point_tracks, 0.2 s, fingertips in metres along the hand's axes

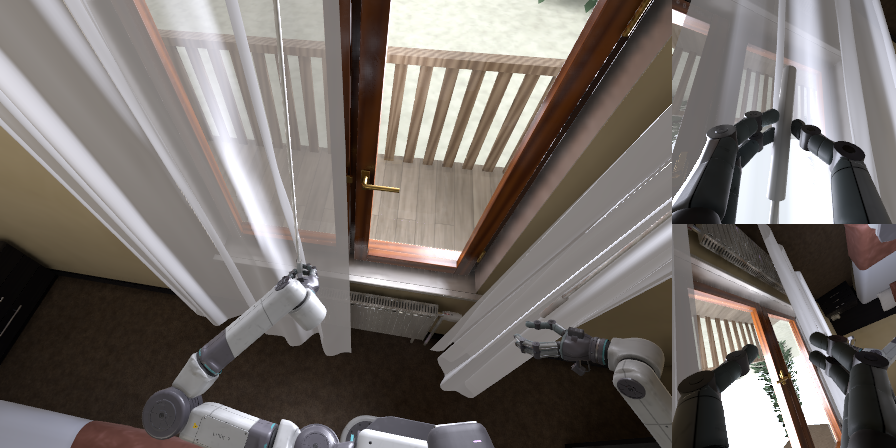R 509 291 964, -67 -3 74, -69 40 -60, 56, tips 0 -37 145, 12 36 147, -12 36 146. L -112 146 1116, -17 -29 94, -97 21 -11, 10, tips 0 14 145, 12 -13 147, -12 -12 147. Camera 2210, -3 -55 -83
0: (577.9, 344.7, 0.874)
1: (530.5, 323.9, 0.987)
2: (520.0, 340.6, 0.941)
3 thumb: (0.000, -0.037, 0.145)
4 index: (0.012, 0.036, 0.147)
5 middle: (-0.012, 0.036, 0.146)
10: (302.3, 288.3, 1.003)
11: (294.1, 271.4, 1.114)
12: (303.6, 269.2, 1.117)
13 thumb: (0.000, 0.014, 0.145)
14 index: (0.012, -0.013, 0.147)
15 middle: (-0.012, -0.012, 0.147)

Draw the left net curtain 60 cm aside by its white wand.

0: (555.5, 337.0, 0.877)
1: (510.4, 319.3, 0.989)
2: (499.0, 332.9, 0.939)
3 thumb: (0.000, -0.038, 0.145)
5 middle: (-0.012, 0.037, 0.146)
10: (281.7, 289.5, 1.004)
11: (277.1, 272.2, 1.116)
12: (283.5, 270.7, 1.118)
13 thumb: (0.000, -0.008, 0.134)
14 index: (0.012, 0.006, 0.139)
15 middle: (-0.012, 0.005, 0.139)
